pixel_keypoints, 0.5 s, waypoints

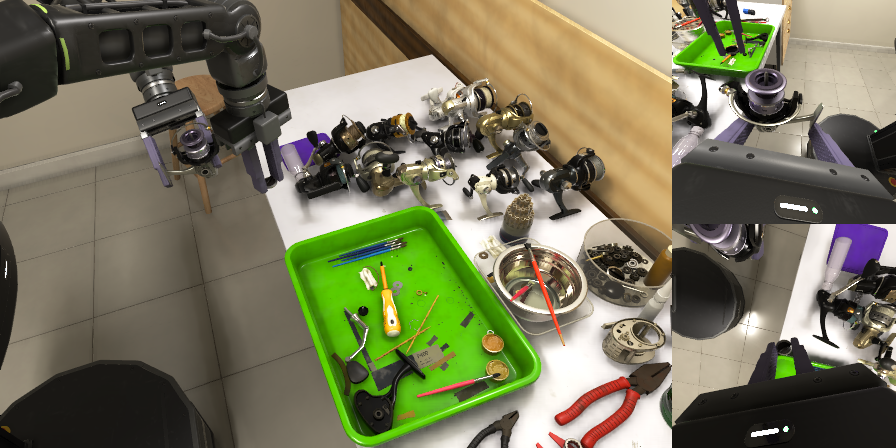R -113 -76 790, 9 67 74, 68 -59 45, 25. L -270 -99 889, 38 92 -4, -92 38 -6, 87. Camera 660, -8 -69 -72

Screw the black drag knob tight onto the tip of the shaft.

R346257476371360490371348480 L332331499331433500379404499
